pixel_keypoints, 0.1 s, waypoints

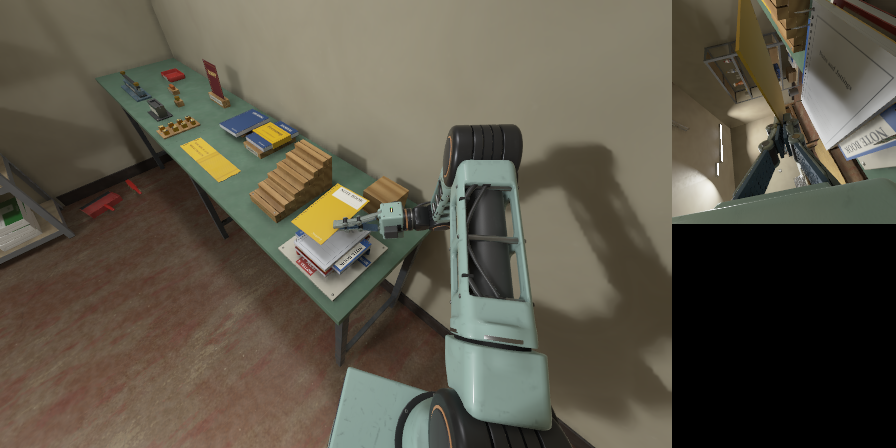R 12 5 780, -98 9 19, 20 63 75, 1. Base. Head 16 50. Camera 759, 0 -64 -77

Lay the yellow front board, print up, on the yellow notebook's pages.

R548519494507520486508523477 B500500500 E496500
